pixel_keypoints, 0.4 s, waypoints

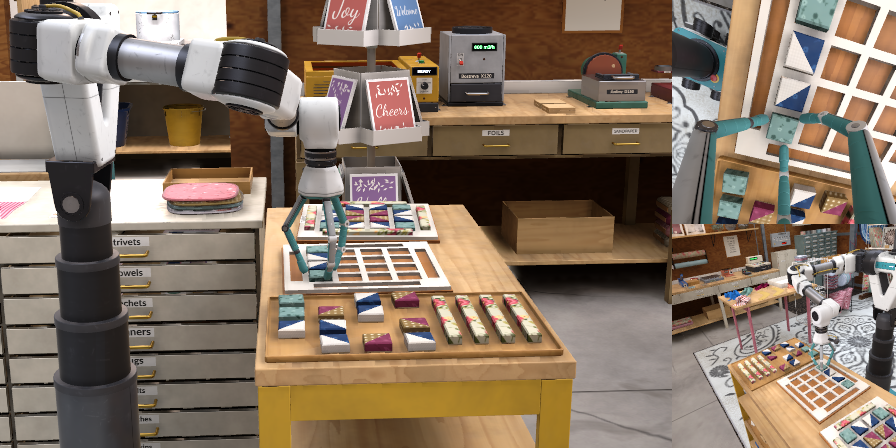R -27 86 1929, 1 97 25, 98 5 -19, 54, tips 0 -33 199, 29 17 199, -29 17 200. Base. Camera 605, -1 -97 -25

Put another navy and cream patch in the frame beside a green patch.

R483452488462541488505545487t500495500i503502500m497502500 B500500500
